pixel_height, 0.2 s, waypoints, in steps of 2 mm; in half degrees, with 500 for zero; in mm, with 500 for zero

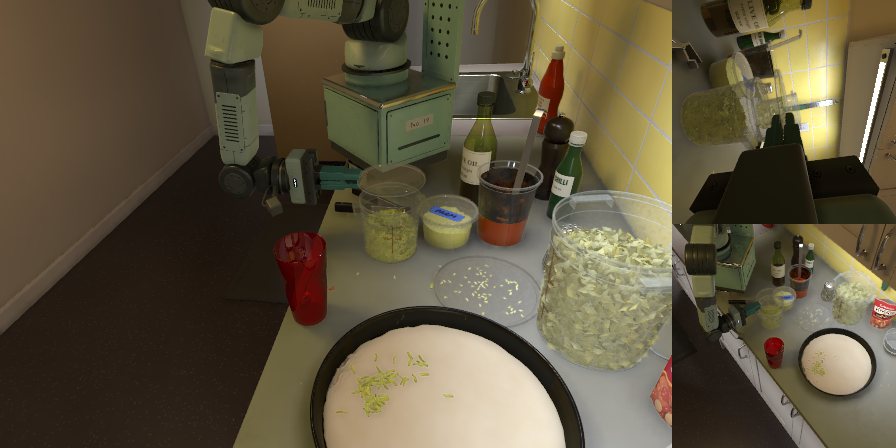R 5 379 705, 98 0 -21, 0 -100 1, 6. Camera 1443, -4 56 83, 100 8 0

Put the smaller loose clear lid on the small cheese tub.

R354182528501500500494
